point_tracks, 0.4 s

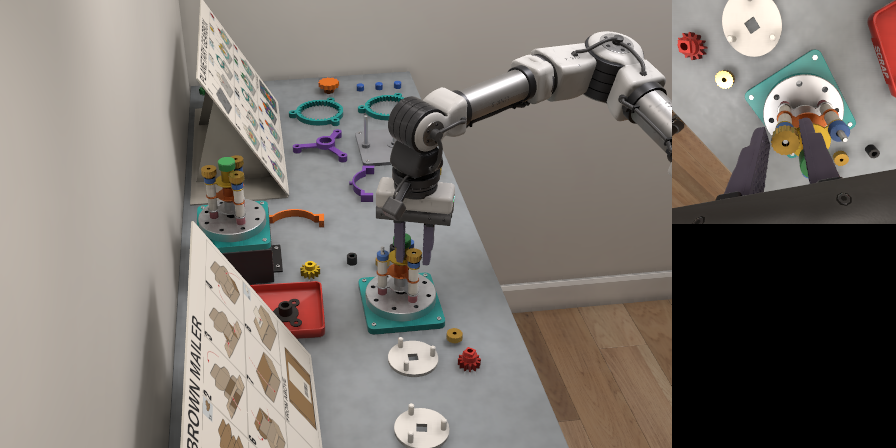R 120 47 1407, 2 83 55, -98 -10 19, 29. Base. Camera 1740, -3 -83 -55
0: (414.7, 186.5, 1.341)
1: (428.6, 255.0, 1.403)
2: (396.8, 251.5, 1.412)
base: (0.000, 0.000, 0.000)

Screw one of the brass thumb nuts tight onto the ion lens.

0: (416.5, 186.2, 1.341)
1: (428.8, 249.4, 1.414)
2: (399.8, 256.7, 1.400)
